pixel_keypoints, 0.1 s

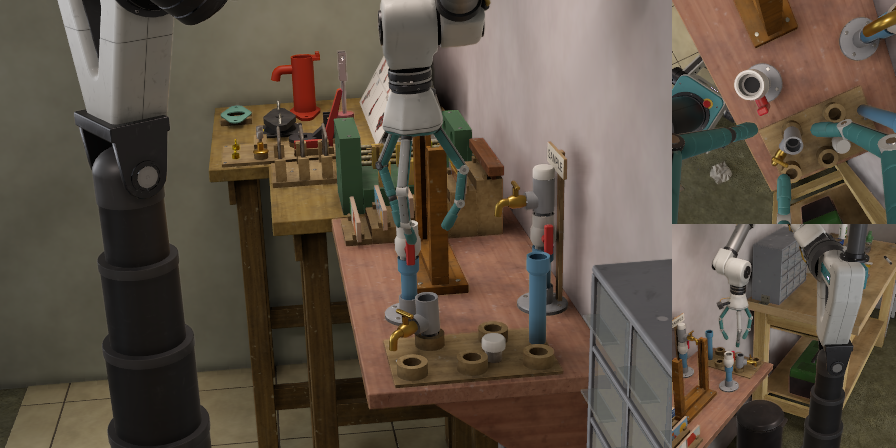R 120 3 1612, 8 93 36, 65 22 -73, 65, tips 0 -39 200, 34 20 200, -34 19 200. Base. Camera 1550, -5 -94 -35

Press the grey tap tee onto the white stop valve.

R582445487559556484615568494t500500500i500500500m500501500 B500500500
